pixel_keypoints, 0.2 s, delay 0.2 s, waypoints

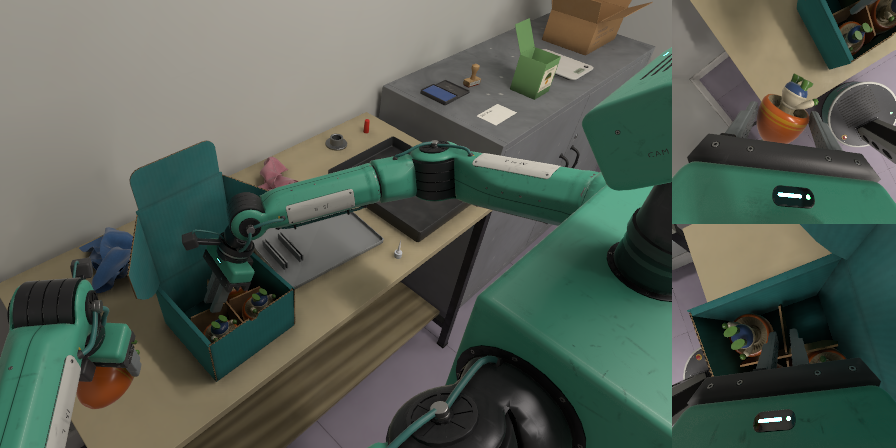R -247 157 1008, -40 82 40, -57 -57 59, 18. L -345 213 748, -11 55 83, 99 7 8, 76. Base. Camera 906, 4 -74 -68

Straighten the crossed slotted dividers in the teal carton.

R398549509383628507375609507 L244667500300712499240708501 B500500500
